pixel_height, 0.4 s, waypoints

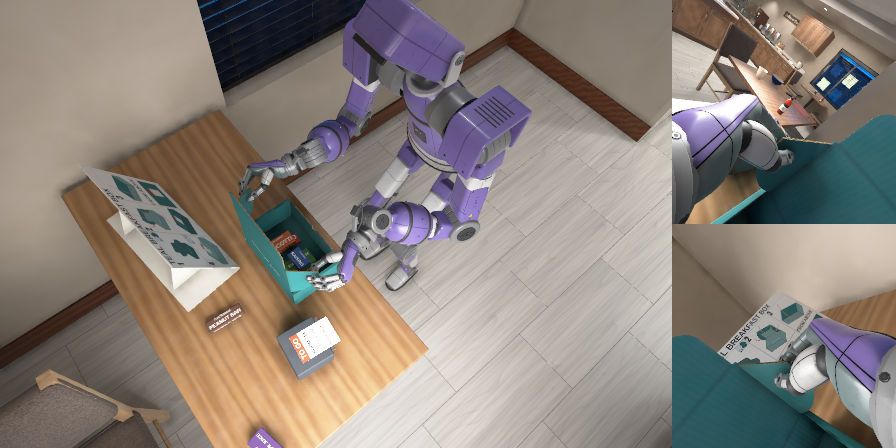R -224 1089 645, -43 26 -87, -90 0 44, 0, tips 15 40 123, 21 54 125, 4 54 125, -12 60 121. L -43 1089 417, -94 26 -21, -22 0 98, 0, tips 15 -39 123, 20 -52 125, 4 -53 126, -12 -59 121. Base. Camera 1291, 2 89 46, 100 -2 0

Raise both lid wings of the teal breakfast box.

R253200202500498500503t500498500i500503500m500503500r500503500 L307266202501502501503t500503500i500497500m500497500r500497500 B500500500
